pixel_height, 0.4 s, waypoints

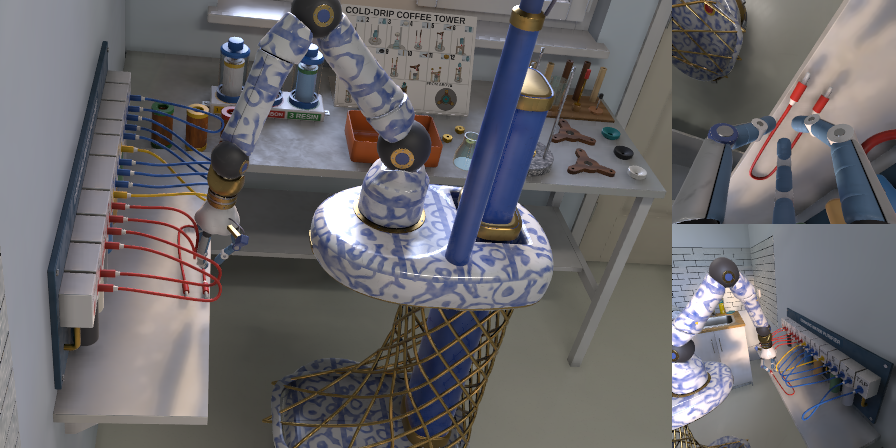R -95 1194 1445, -10 99 -1, -98 -10 -14, 23, tips 0 -19 147, 16 9 147, -17 10 147. Base. Camera 1253, 9 59 80, 99 -14 0

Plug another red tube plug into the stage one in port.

R206261046499498502501t500500500i500501500m500500500 B500500500
